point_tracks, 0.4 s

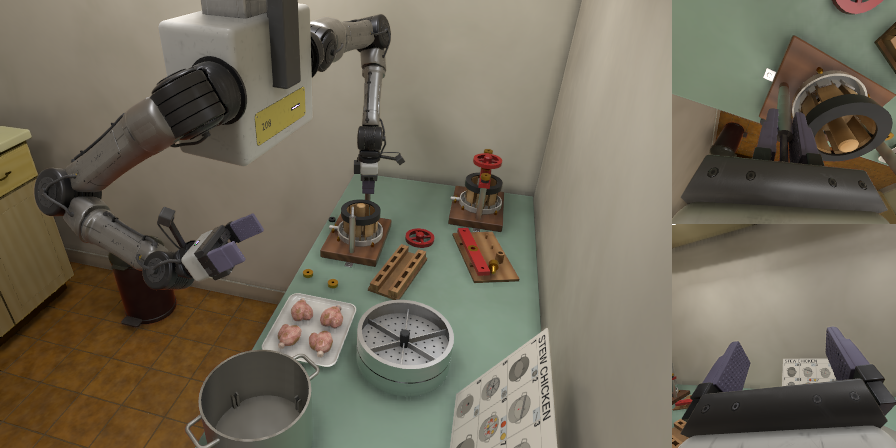R -161 25 884, 86 -36 -36, -17 46 -87, 94. L 105 -117 1639, 0 84 54, -4 54 -84, 17. Base. Camera 1757, 0 -84 -54
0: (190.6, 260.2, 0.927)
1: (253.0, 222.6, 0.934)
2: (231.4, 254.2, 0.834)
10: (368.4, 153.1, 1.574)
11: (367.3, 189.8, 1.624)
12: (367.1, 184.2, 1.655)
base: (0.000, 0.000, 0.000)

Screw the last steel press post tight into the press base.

10: (368.6, 153.1, 1.574)
11: (365.0, 187.9, 1.634)
12: (369.5, 186.0, 1.645)
